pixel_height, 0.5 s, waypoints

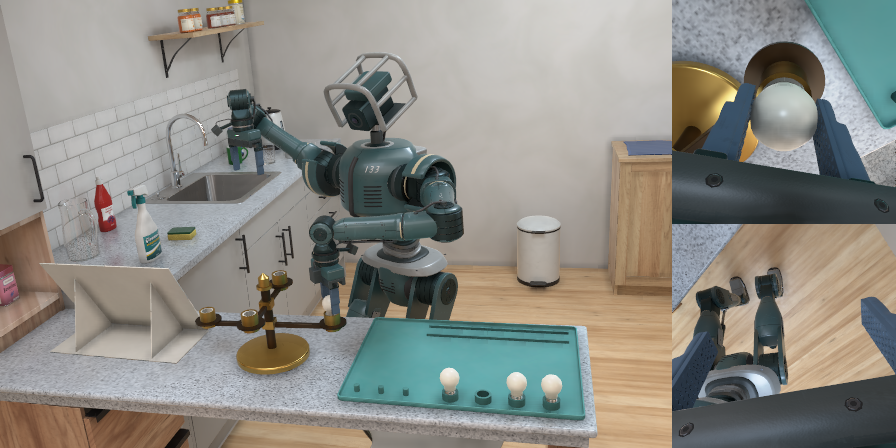R -311 483 2051, 0 100 0, -69 0 72, 110. L -79 764 1628, 1 100 0, 42 0 -91, 43. Base. Camera 920, -3 32 95, 100 9 0

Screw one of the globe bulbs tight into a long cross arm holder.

R247168437 L330305156500546500496 B500500500
